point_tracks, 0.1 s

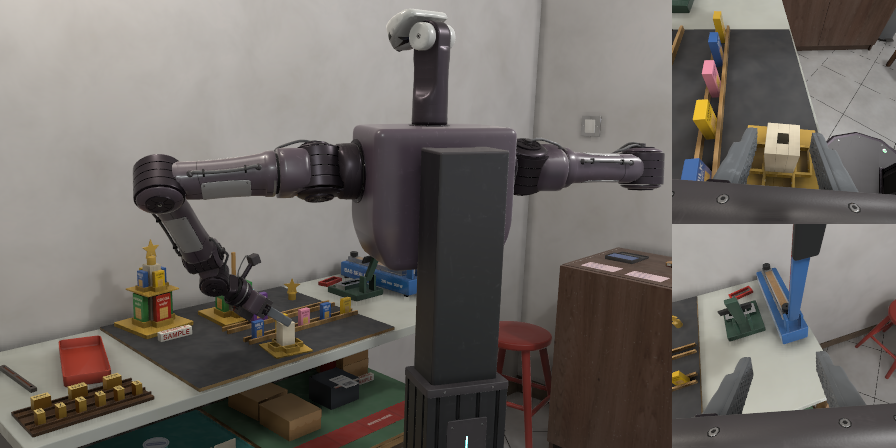R 332 -13 1958, -37 42 83, 90 -7 43, 59. L -136 229 1714, 69 50 52, 52 17 -84, 50. Base. Camera 653, 1 -98 -19
0: (476.6, 199.0, 1.858)
1: (441.9, 219.2, 1.940)
2: (465.4, 217.2, 1.975)
10: (242.5, 294.7, 1.651)
11: (286.1, 320.7, 1.685)
12: (273.4, 312.6, 1.743)
base: (0.000, 0.000, 0.000)

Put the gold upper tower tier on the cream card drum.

0: (476.5, 199.1, 1.859)
1: (441.8, 219.2, 1.941)
2: (465.3, 217.2, 1.976)
10: (245.9, 300.7, 1.659)
11: (288.7, 326.3, 1.695)
12: (276.6, 318.6, 1.750)
